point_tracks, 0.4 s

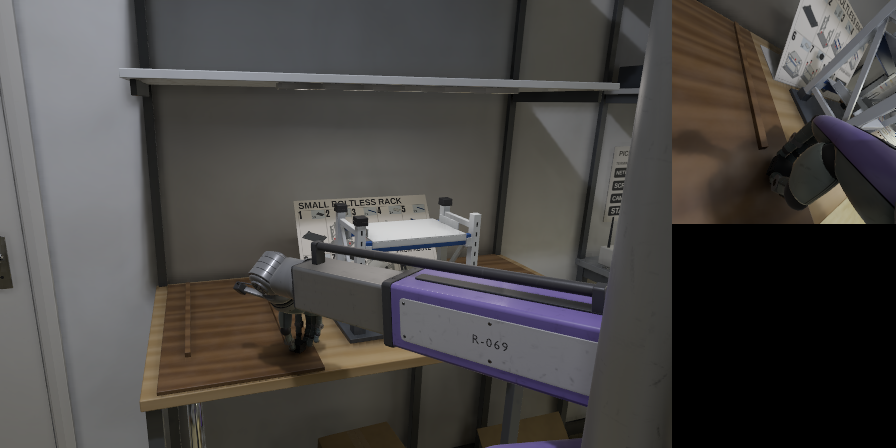R -88 261 1047, -2 97 25, 45 -22 86, 21, tips 15 32 121, 20 67 123, 4 68 123, -13 61 120, -28 63 107. Base. Camera 544, 1 -97 -25
0: (294.8, 290.4, 1.017)
1: (290.2, 345.2, 1.029)
2: (299.9, 337.2, 1.065)
3: (0.015, 0.032, 0.121)
4: (0.020, 0.067, 0.123)
5: (0.004, 0.068, 0.123)
6: (-0.013, 0.061, 0.120)
7: (-0.028, 0.063, 0.107)
base: (0.000, 0.000, 0.000)

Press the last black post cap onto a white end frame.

0: (294.8, 274.3, 1.009)
1: (291.9, 328.3, 1.027)
2: (298.2, 323.5, 1.050)
3: (0.018, 0.057, 0.109)
4: (0.020, 0.046, 0.118)
5: (0.004, 0.055, 0.119)
6: (-0.013, 0.060, 0.120)
7: (-0.028, 0.062, 0.107)
